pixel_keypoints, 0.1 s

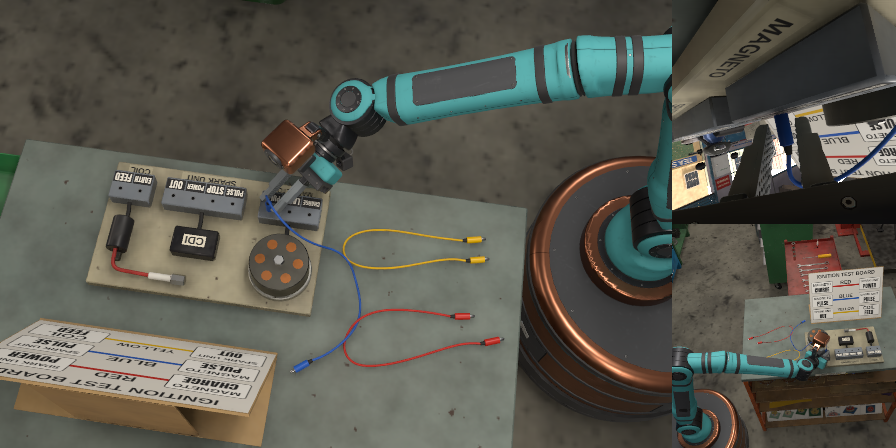R -112 -40 1500, -68 72 16, 66 69 -29, 21. Base. Camera 1436, 1 -39 -92

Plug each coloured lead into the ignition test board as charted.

R487382494434444496449467496 B500500500
